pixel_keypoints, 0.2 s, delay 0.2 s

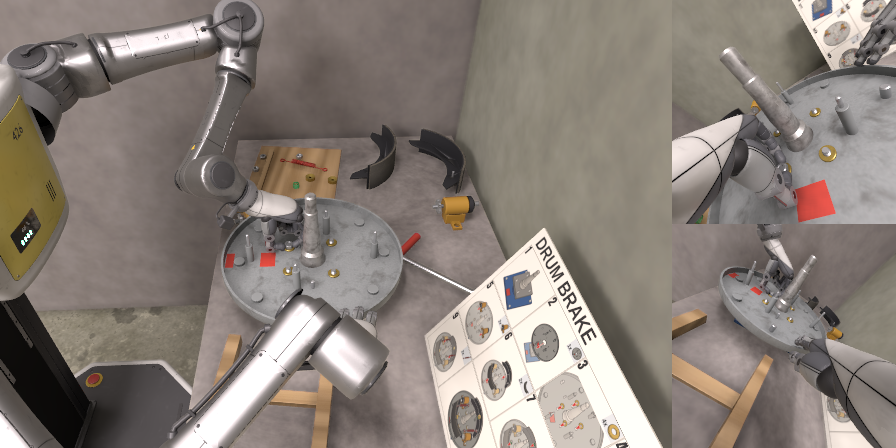R 16 244 825, 0 75 66, 13 -65 75, 39, tips 31 105 101, 29 155 105, 5 166 109, -19 156 105. L -100 49 1053, 9 74 66, -96 24 -14, 4, tips 18 -37 120, 18 -67 122, 7 -48 67, -11 -46 60. Base. Camera 804, 0 -76 -65

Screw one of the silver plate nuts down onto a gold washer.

R511653501508745499512694503t500500500i500500500m500500500r500500501 L444469506448536506457532505t501492498i502509497m500500500r500500500 B500500500
